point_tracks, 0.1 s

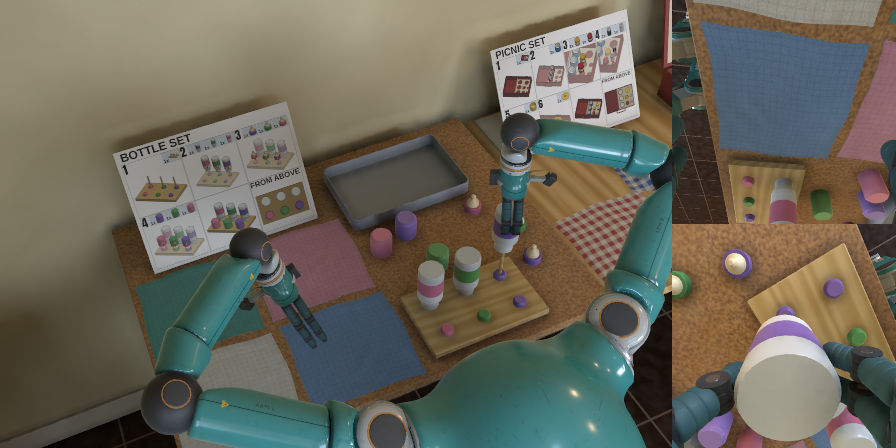R 360 -13 1621, 7 68 73, -7 73 -68, 47, tips 0 -32 145, 12 32 146, -12 32 146. L -68 169 1509, 33 54 77, -43 -64 64, 126, tips 0 75 145, 12 -74 147, -12 -74 147. Base. Camera 1405, -6 -68 -73
0: (512.6, 175.1, 1.534)
1: (505.5, 205.2, 1.644)
2: (508.0, 228.4, 1.599)
3: (0.000, -0.032, 0.145)
4: (0.012, 0.032, 0.146)
5: (-0.012, 0.032, 0.146)
10: (275.8, 279.7, 1.416)
11: (285.5, 283.8, 1.555)
12: (315.2, 337.4, 1.462)
13: (0.000, 0.075, 0.145)
14: (0.012, -0.074, 0.147)
15: (-0.012, -0.074, 0.147)
base: (0.000, 0.000, 0.000)

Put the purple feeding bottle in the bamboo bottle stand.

0: (511.9, 180.8, 1.545)
1: (505.2, 212.8, 1.650)
2: (507.2, 230.9, 1.615)
3: (0.000, -0.005, 0.137)
4: (0.012, 0.011, 0.141)
5: (-0.012, 0.011, 0.141)
10: (275.9, 279.7, 1.417)
11: (285.6, 283.8, 1.556)
12: (315.3, 337.4, 1.462)
